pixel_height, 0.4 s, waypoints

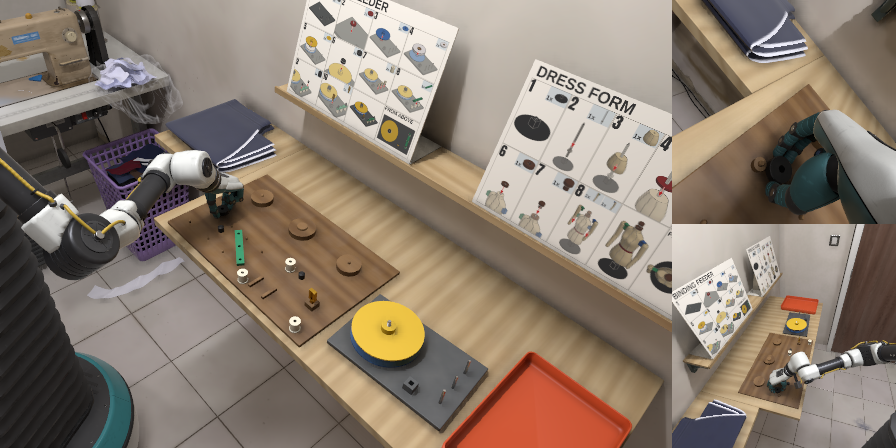R -225 895 1055, 1 100 -1, 45 0 89, 27, tips 15 25 125, 24 67 126, 7 67 126, -10 40 66, -21 39 59. Base. Camera 919, 5 66 75, 100 -8 0

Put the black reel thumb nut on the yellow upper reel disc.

R221207027500500500481t503528490i498488496m499487495r500500497l500500497 B500500500
